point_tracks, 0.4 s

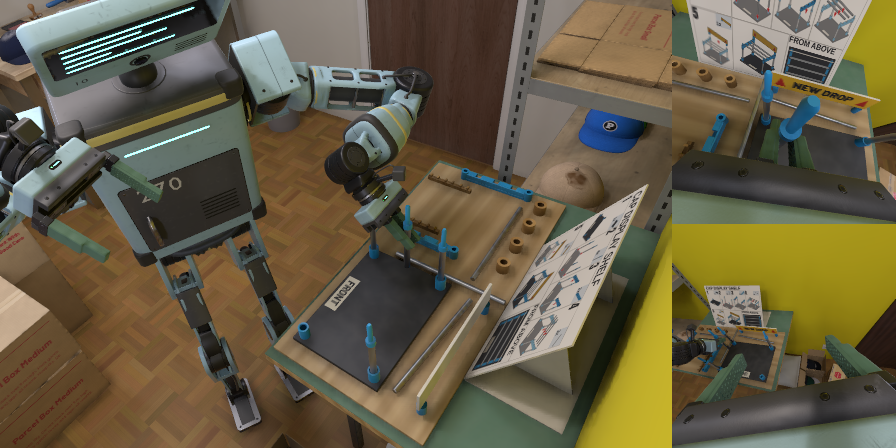R -275 -4 654, 83 54 15, -30 66 -69, 110. L 155 34 1030, 64 75 16, -58 61 -54, 13. Base. Camera 937, -10 -71 -70
0: (43.4, 169.5, 0.637)
1: (154.0, 189.8, 0.699)
2: (95.3, 254.2, 0.609)
10: (373.3, 195.7, 1.010)
11: (405.8, 244.3, 1.021)
12: (413.6, 234.4, 1.039)
base: (0.000, 0.000, 0.000)

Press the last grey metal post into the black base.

0: (43.1, 169.5, 0.637)
1: (153.7, 189.7, 0.699)
2: (95.1, 254.1, 0.609)
10: (329.3, 213.8, 0.981)
11: (365.2, 261.6, 0.995)
12: (370.5, 255.1, 1.006)
